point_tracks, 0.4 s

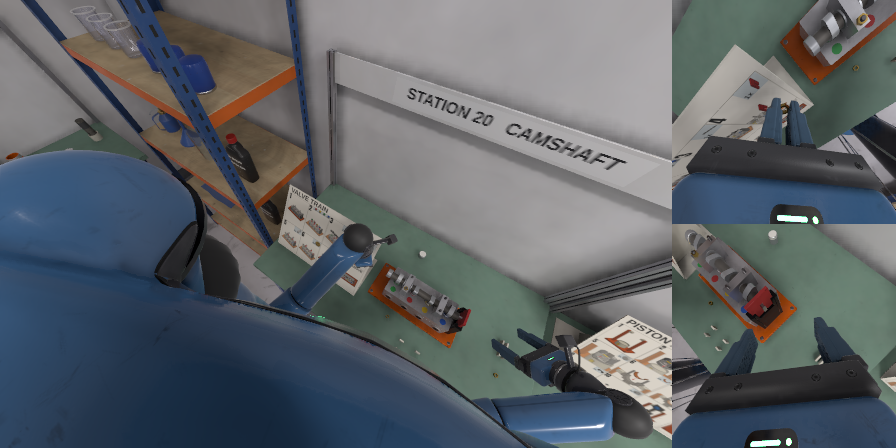R 504 337 649, -19 -12 97, 95 -26 16, 80. L 101 114 763, 20 35 91, 4 93 -37, 12. Base. Camera 936, 0 -52 -85
0: (556.7, 370.7, 0.532)
1: (494.2, 345.2, 0.641)
2: (522.9, 333.3, 0.657)
10: (361.2, 247.7, 0.653)
11: (365.0, 261.2, 0.757)
12: (364.2, 251.9, 0.769)
base: (0.000, 0.000, 0.000)

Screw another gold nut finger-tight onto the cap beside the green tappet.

0: (556.8, 370.8, 0.532)
1: (494.3, 345.3, 0.641)
2: (523.0, 333.3, 0.657)
10: (407.1, 251.9, 0.651)
11: (401.2, 267.6, 0.752)
12: (400.2, 261.8, 0.761)
